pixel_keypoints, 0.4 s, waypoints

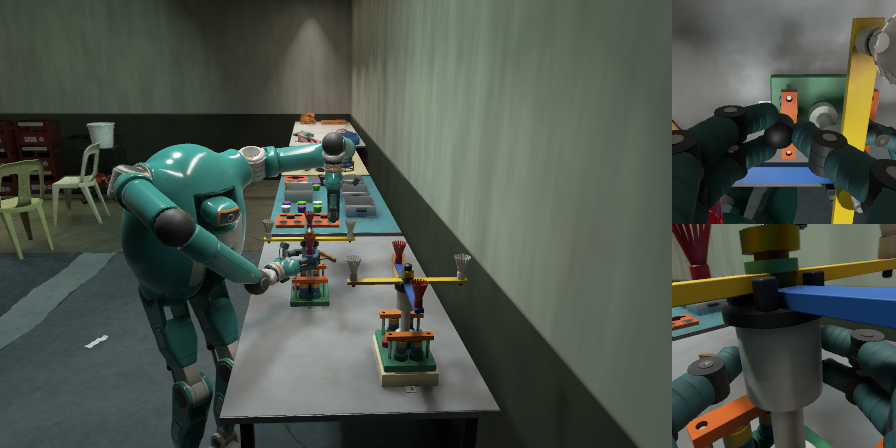R -86 94 1626, 58 -29 76, 81 21 -54, 42, tips 0 -32 145, 12 28 146, -12 27 146. L -8 -23 1666, 0 96 29, -1 29 -96, 7, tips 0 12 145, 12 -12 146, -12 -12 147. Base. Camera 1506, 1 -96 -29

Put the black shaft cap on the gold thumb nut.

R447563500466541497478546502t500514496i500488497m500491498 L475430464475488467476485462t500485493i500511495m500511495 B500500500
